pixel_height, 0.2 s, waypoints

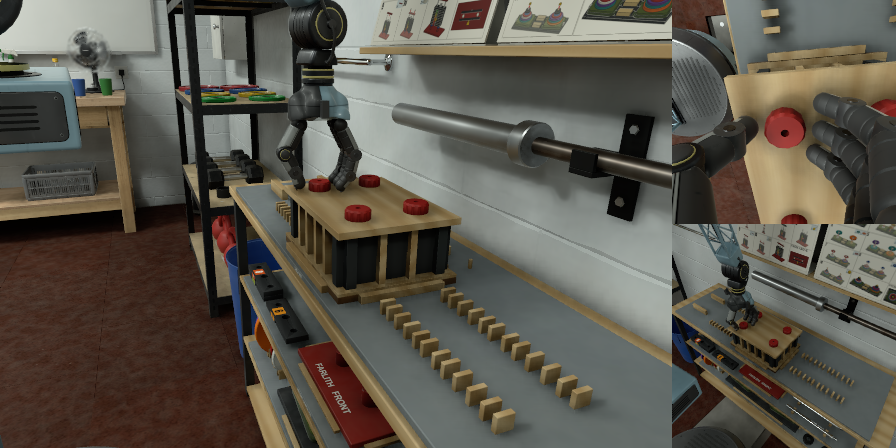R -32 233 943, 0 100 -2, 97 0 23, 55, tips 0 -39 176, 30 37 178, 0 40 178, -30 37 178. Camera 389, 0 33 94, 100 -1 0

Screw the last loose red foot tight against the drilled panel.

R318177156500441500499t500499500i500501500m500499500r500501500
